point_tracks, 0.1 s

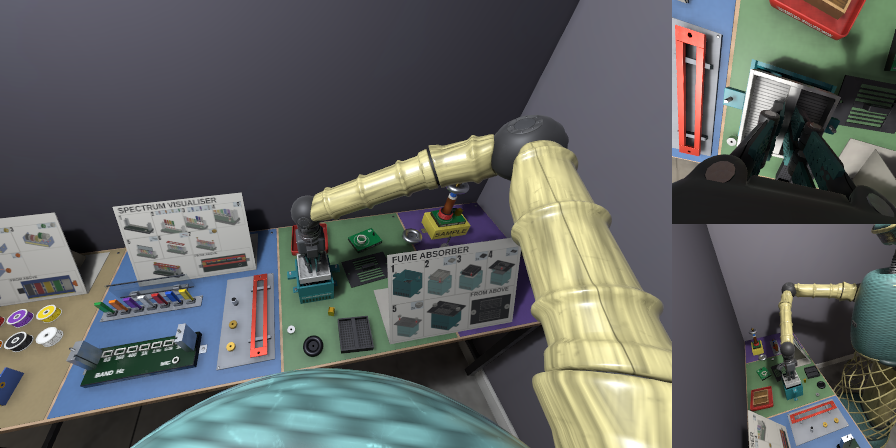R -75 129 853, 0 70 72, 98 -13 13, 11. Base. Head 6 46. Camera 849, 0 -70 -72
0: (309.5, 238.3, 0.766)
1: (307.4, 263.0, 0.851)
2: (316.8, 261.5, 0.855)
base: (0.000, 0.000, 0.000)
head: (0.101, 0.800)

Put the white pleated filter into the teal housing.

0: (309.7, 240.9, 0.774)
1: (309.2, 264.8, 0.859)
2: (315.3, 263.9, 0.861)
head: (0.103, 0.801)
